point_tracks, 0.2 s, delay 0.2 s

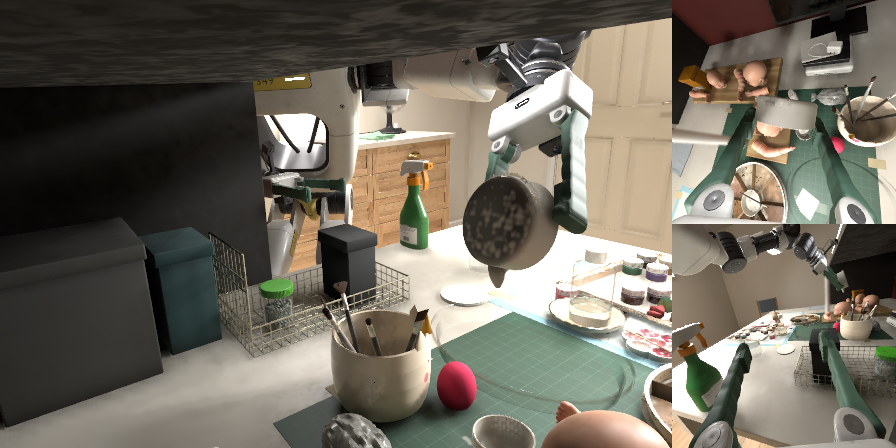R -27 -77 994, 77 13 -62, -63 24 -74, 106. L 179 2 427, -29 86 -42, -48 25 84, 82. Camera 377, -5 -96 -27
0: (285.1, 184.4, 1.068)
1: (340.6, 183.8, 1.040)
2: (303.5, 193.9, 0.947)
10: (534.5, 128.4, 0.477)
11: (481.5, 237.0, 0.470)
12: (571.1, 210.6, 0.384)

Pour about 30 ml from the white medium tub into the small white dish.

0: (285.6, 185.0, 1.066)
1: (341.2, 184.5, 1.038)
2: (304.0, 194.8, 0.945)
10: (532.1, 217.9, 0.495)
11: (484.3, 323.0, 0.488)
12: (557.4, 320.5, 0.411)
